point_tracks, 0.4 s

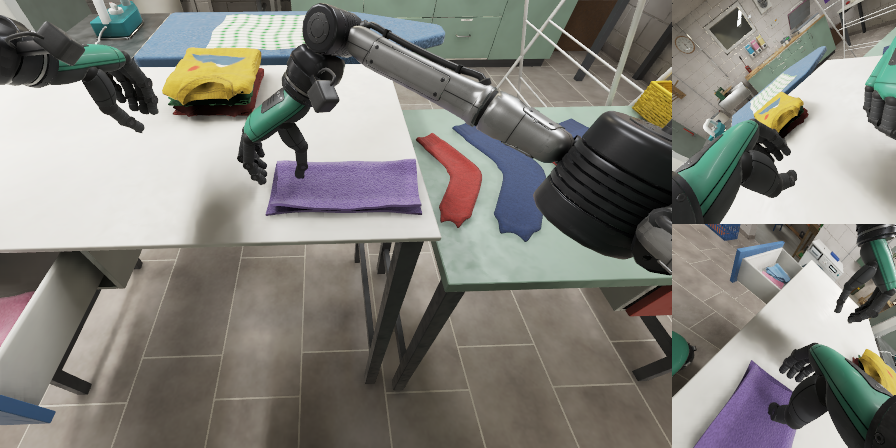R -91 -83 523, 7 65 76, -100 8 2, 46, tips 14 16 124, 21 77 125, 4 78 125, -13 78 122, -28 80 109. L -299 -168 494, 11 48 87, -20 87 -45, 22, tips 15 -28 125, 21 -65 125, 4 -66 125, -13 -66 122, -27 -69 109. Base. Head 0 42. Camera 1283, 0 -65 -76
0: (261.1, 104.1, 0.432)
1: (299.2, 170.6, 0.523)
2: (258.9, 174.1, 0.524)
3: (0.014, 0.016, 0.124)
4: (0.021, 0.077, 0.125)
5: (0.004, 0.078, 0.125)
6: (-0.013, 0.078, 0.122)
7: (-0.028, 0.080, 0.109)
10: (78.2, 37.7, 0.390)
11: (134.4, 124.1, 0.485)
12: (147.4, 104.6, 0.504)
13: (0.015, -0.028, 0.125)
14: (0.021, -0.065, 0.125)
15: (0.004, -0.066, 0.125)
16: (-0.013, -0.066, 0.122)
17: (-0.027, -0.069, 0.109)
base: (0.000, 0.000, 0.000)
head: (-0.002, 0.734)

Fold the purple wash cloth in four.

0: (262.8, 113.3, 0.443)
1: (299.8, 176.9, 0.533)
2: (260.4, 180.3, 0.535)
3: (0.015, 0.017, 0.124)
4: (0.021, 0.078, 0.125)
5: (0.004, 0.077, 0.125)
6: (-0.013, 0.079, 0.122)
7: (-0.028, 0.079, 0.109)
10: (78.3, 37.7, 0.390)
11: (134.4, 124.2, 0.485)
12: (147.4, 104.6, 0.504)
17: (-0.027, -0.068, 0.109)
